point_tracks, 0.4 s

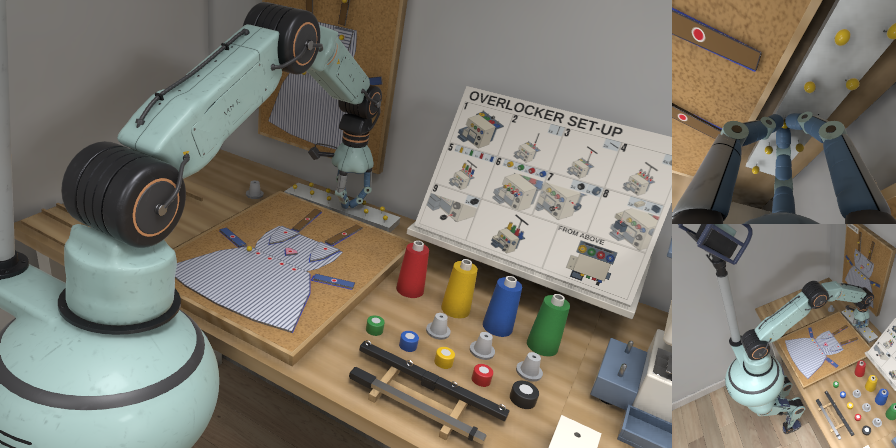R 28 -53 1422, -10 87 49, 52 -37 77, 5, tips 0 -10 146, 10 6 146, -9 5 146. Base. Camera 668, 9 -87 -49
0: (352.4, 153.9, 1.363)
1: (344.2, 202.4, 1.412)
2: (349.4, 198.8, 1.431)
3: (0.000, -0.010, 0.146)
4: (0.010, 0.006, 0.146)
5: (-0.009, 0.005, 0.146)
base: (0.000, 0.000, 0.000)

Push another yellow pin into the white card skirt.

0: (352.6, 153.1, 1.362)
1: (344.8, 201.3, 1.413)
2: (349.0, 198.4, 1.428)
3: (0.000, -0.002, 0.142)
4: (-0.001, 0.000, 0.141)
5: (0.001, 0.000, 0.141)
